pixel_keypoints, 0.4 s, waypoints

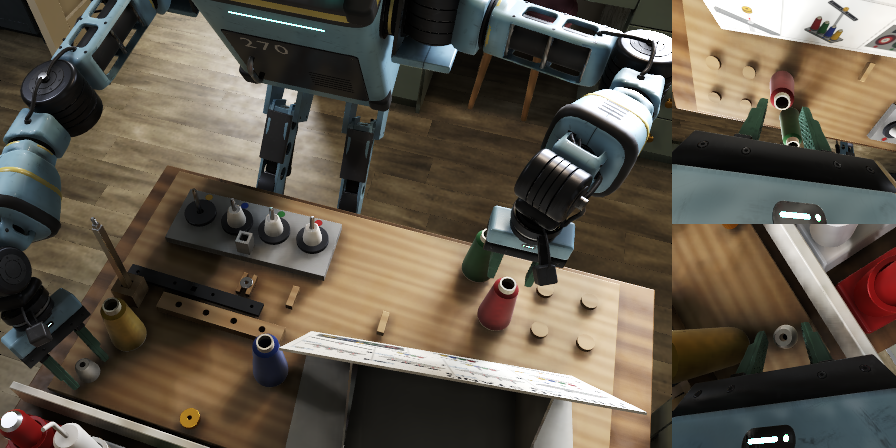R -393 226 986, 40 75 53, -61 65 -46, 48. L 264 74 946, -2 59 81, -96 -23 15, 45. Base. Camera 966, 0 -58 -81

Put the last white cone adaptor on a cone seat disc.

R202638503268690503235739503 L695503500 B500500500
